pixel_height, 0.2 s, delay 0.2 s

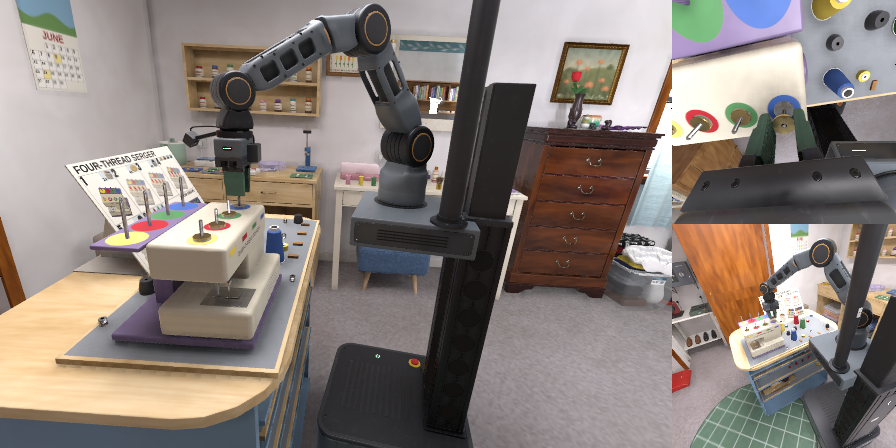R -198 162 664, 0 100 0, 3 0 100, 25. Base. Camera 406, 2 33 94, 100 -5 0

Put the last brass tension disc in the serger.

R238193231500500500490 B500500500
